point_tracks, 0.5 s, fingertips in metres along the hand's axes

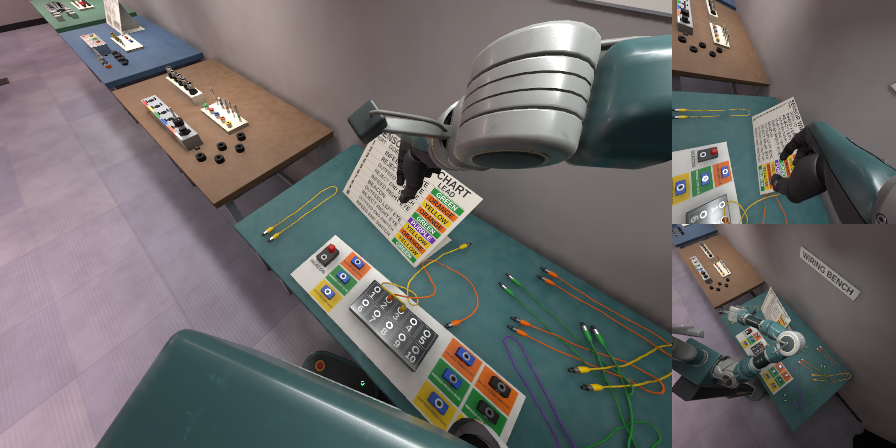R 112 -61 379, -1 55 84, 3 -84 55, 12, tips 15 28 124, 15 66 125, 7 43 74, -10 40 66, -22 39 60. Base. Head 19 56. Camera 730, 0 -55 -83
0: (427.7, 119.6, 0.278)
1: (403.3, 193.5, 0.370)
2: (400.9, 179.4, 0.387)
3 thumb: (0.015, 0.028, 0.124)
4 index: (0.015, 0.066, 0.125)
5 middle: (0.007, 0.043, 0.074)
6 ring: (-0.010, 0.040, 0.066)
7 little: (-0.022, 0.039, 0.060)
base: (0.000, 0.000, 0.000)
head: (0.334, 0.984)

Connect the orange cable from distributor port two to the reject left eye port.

0: (428.6, 140.0, 0.298)
1: (412.4, 208.9, 0.383)
2: (419.1, 196.8, 0.398)
4 index: (0.015, 0.065, 0.125)
